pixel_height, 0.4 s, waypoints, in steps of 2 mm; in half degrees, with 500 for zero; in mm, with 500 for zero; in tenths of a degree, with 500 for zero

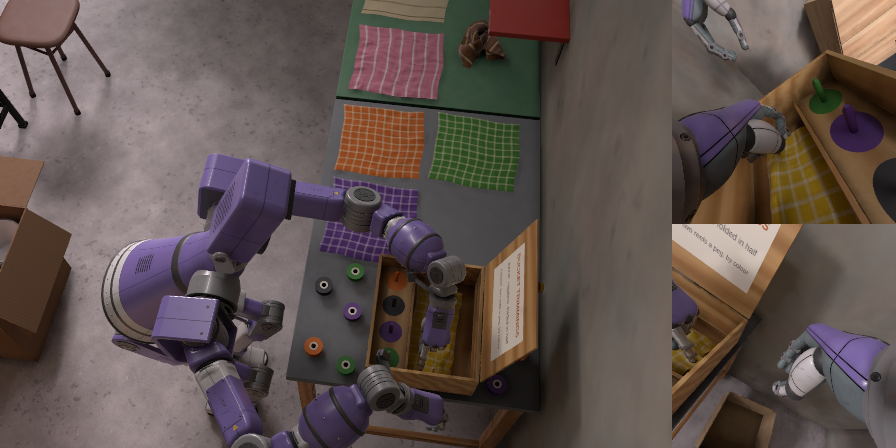R 178 1610 425, 0 100 0, 99 0 -14, 22, tips 15 29 125, 21 65 126, 4 66 125, -13 66 122. L 218 1734 631, 0 100 -4, 13 4 99, 0, tips 32 -78 94, 29 -110 122, 5 -40 64, -10 -37 59. Base. Camera 2583, -1 87 49, 100 1 0

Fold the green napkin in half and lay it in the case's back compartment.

R421413486500500498501t500500500i500500500 L430340434t501500500i500500500m500500500r500500500 B500500500
